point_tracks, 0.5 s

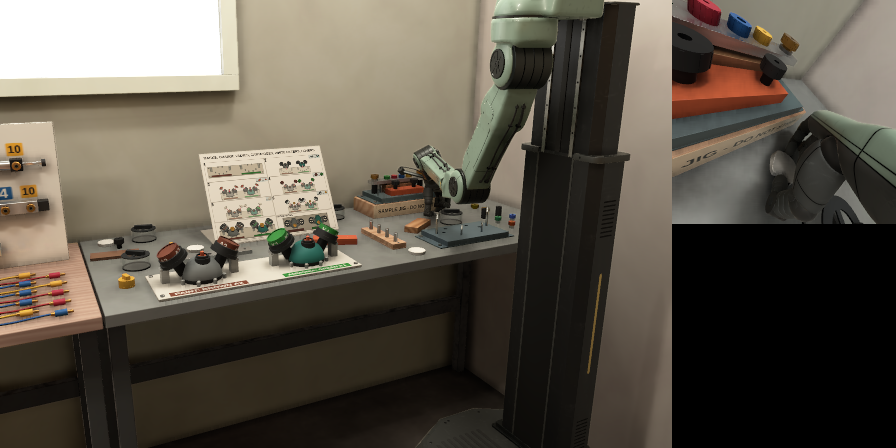R 354 -31 2211, 0 96 28, 57 -23 79, 22, tips 23 28 129, 23 84 130, 8 53 80, -14 50 71. Base. Camera 568, 0 -96 -27
0: (434.5, 181.9, 2.178)
1: (430.4, 215.7, 2.195)
2: (435.5, 213.2, 2.228)
3: (0.023, 0.028, 0.129)
4: (0.023, 0.084, 0.130)
5: (0.008, 0.053, 0.080)
6: (-0.014, 0.050, 0.071)
base: (0.000, 0.000, 0.000)

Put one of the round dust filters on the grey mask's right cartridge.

0: (434.6, 176.2, 2.172)
1: (430.5, 210.1, 2.189)
2: (435.6, 207.8, 2.221)
3: (0.023, 0.027, 0.128)
4: (0.023, 0.082, 0.130)
5: (0.008, 0.053, 0.086)
6: (-0.014, 0.049, 0.076)
